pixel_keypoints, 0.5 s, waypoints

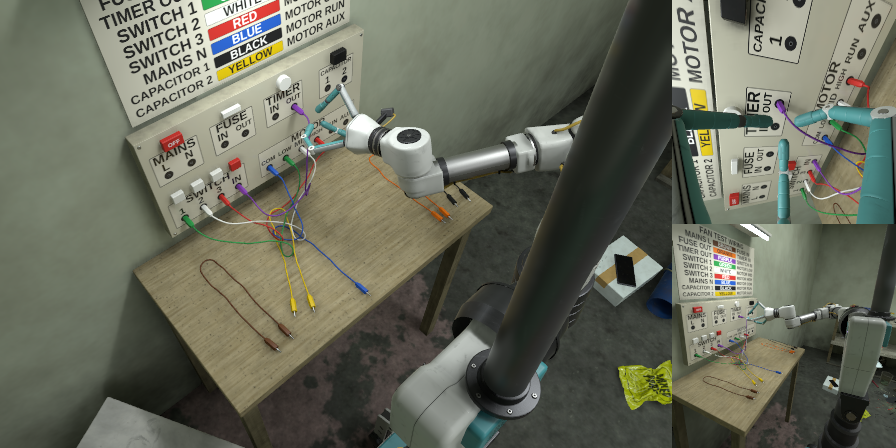R -60 -244 1157, -71 -36 61, -6 89 45, 32, tips 0 -23 167, 19 11 168, -20 11 168. Base. Camera 1036, 1 -60 -80

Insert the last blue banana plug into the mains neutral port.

R524353457489369494489404455t500501500i500500500m500500500 B500500500
